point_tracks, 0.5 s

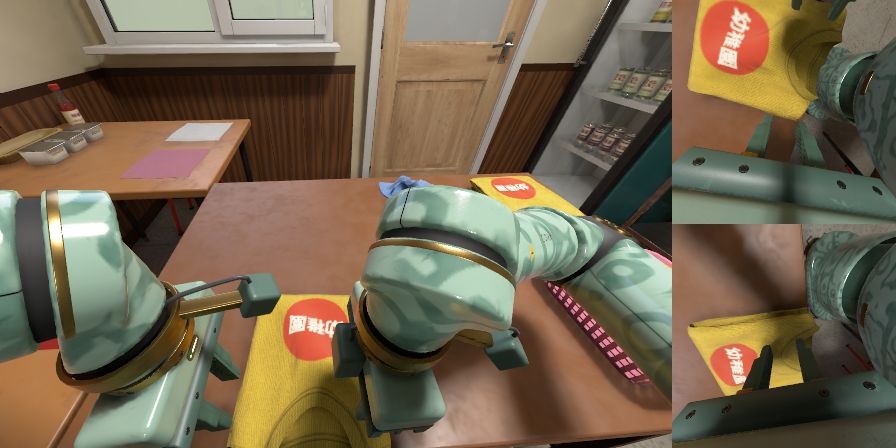R 30 182 277, -14 77 62, 11 64 -76, 33. L -118 178 259, 14 75 65, 11 64 -76, 33. Base. Head -6 40. Camera 392, 0 -77 -64
0: (392.5, 333.0, 0.202)
1: (357.6, 361.0, 0.297)
2: (366.8, 415.1, 0.257)
10: (150.1, 344.2, 0.181)
11: (215.1, 426.1, 0.239)
12: (227.3, 366.4, 0.279)
base: (0.000, 0.000, 0.000)
head: (-0.100, 0.699)

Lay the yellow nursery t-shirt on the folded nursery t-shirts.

0: (388.6, 293.1, 0.226)
1: (358.6, 328.6, 0.324)
2: (366.0, 377.3, 0.280)
10: (177.8, 298.2, 0.212)
11: (227.4, 382.7, 0.268)
12: (238.9, 331.9, 0.311)
head: (-0.101, 0.699)
